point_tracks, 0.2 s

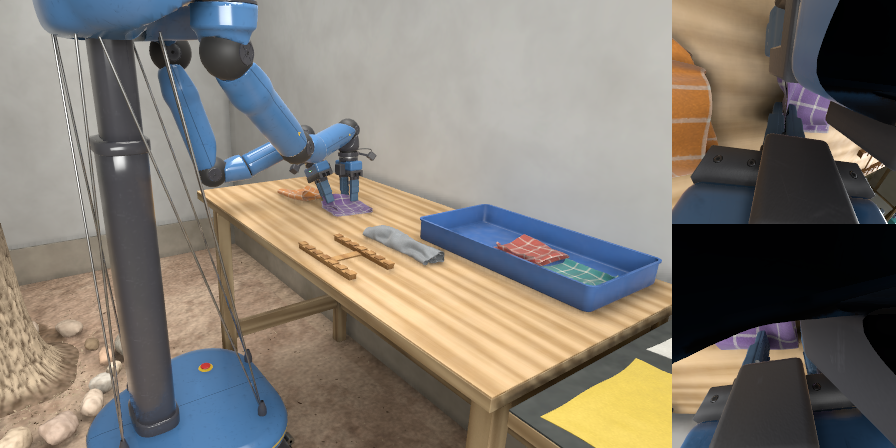R 46 -94 1680, 3 97 25, -55 -19 82, 45. L -25 -82 1642, 36 93 7, 47 -12 -87, 6. Base. Camera 478, 1 -95 -32
0: (347.5, 160.2, 1.651)
1: (354.0, 196.7, 1.654)
2: (343.1, 194.0, 1.707)
10: (314.3, 164.6, 1.634)
11: (329.3, 197.7, 1.631)
12: (325.7, 199.0, 1.654)
base: (0.000, 0.000, 0.000)

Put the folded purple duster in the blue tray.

0: (347.5, 162.1, 1.653)
1: (354.0, 198.5, 1.656)
2: (343.1, 195.8, 1.709)
10: (314.4, 164.6, 1.634)
11: (329.3, 197.7, 1.631)
12: (325.7, 199.0, 1.654)
